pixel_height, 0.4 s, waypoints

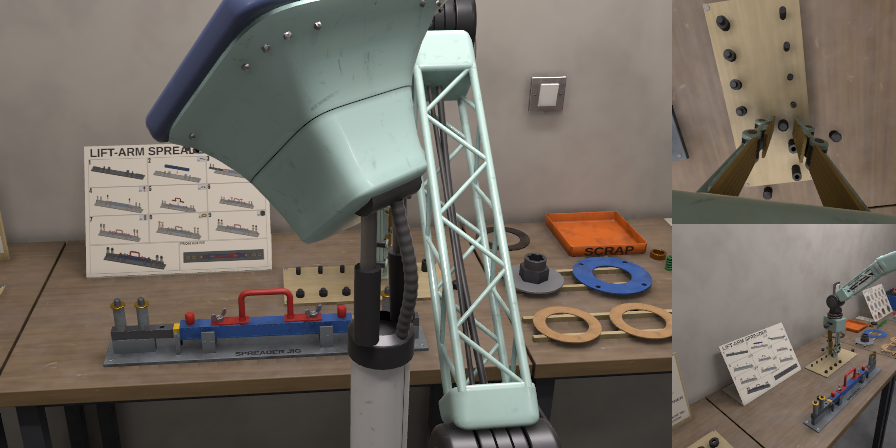R 100 841 1584, 0 100 0, 19 0 98, 37. Base. Camera 869, 0 42 91, 100 0 0

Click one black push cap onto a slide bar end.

R381264026500500500500 B500500500
